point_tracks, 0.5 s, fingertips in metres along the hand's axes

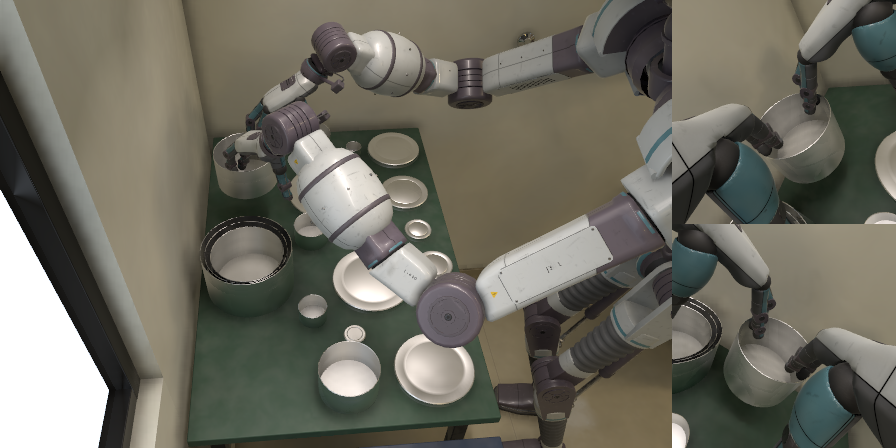R -123 -205 1459, -3 72 70, -99 6 -10, 119, tips 21 -14 152, 30 130 154, 7 130 154. L -164 -100 1360, 0 65 76, 80 46 -39, 119, tips 21 14 152, 30 -130 154, 6 -131 154. Base. Camera 1141, 0 -69 -72
0: (281.9, 93.9, 1.375)
1: (312.5, 136.0, 1.465)
2: (254.4, 138.5, 1.452)
3 thumb: (0.021, -0.014, 0.152)
4 index: (0.030, 0.130, 0.154)
5 middle: (0.007, 0.130, 0.154)
10: (256.3, 137.3, 1.270)
11: (285.2, 191.8, 1.333)
12: (238.6, 165.0, 1.388)
13 thumb: (0.021, 0.014, 0.152)
14 index: (0.030, -0.130, 0.154)
15 middle: (0.006, -0.131, 0.154)
base: (0.000, 0.000, 0.000)

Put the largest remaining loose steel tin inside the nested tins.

0: (282.6, 90.2, 1.371)
1: (313.9, 132.9, 1.459)
2: (255.5, 134.5, 1.451)
5 middle: (0.000, 0.124, 0.155)
10: (255.0, 135.6, 1.260)
11: (284.5, 190.3, 1.324)
12: (236.7, 164.1, 1.377)
13 thumb: (0.021, 0.013, 0.152)
15 middle: (0.000, -0.124, 0.155)
